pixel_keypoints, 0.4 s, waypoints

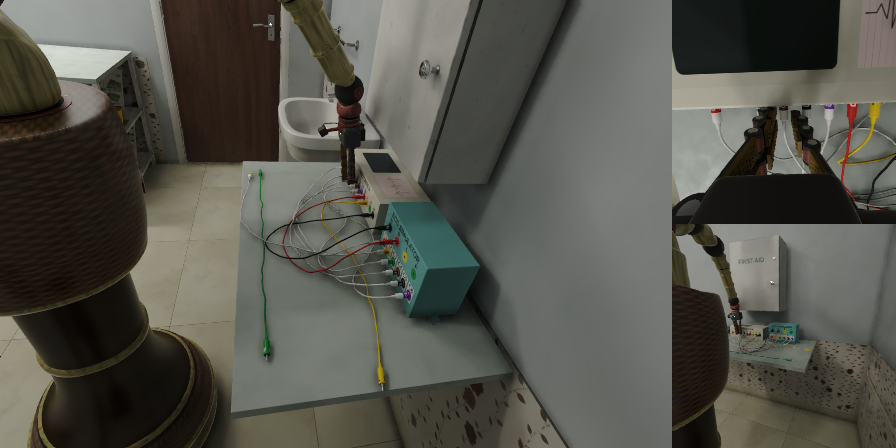R 44 -155 1112, 3 78 62, 20 60 -77, 19. Base. Camera 604, 11 -79 -60

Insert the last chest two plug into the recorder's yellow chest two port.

R505366484503412491508424481 B500500500
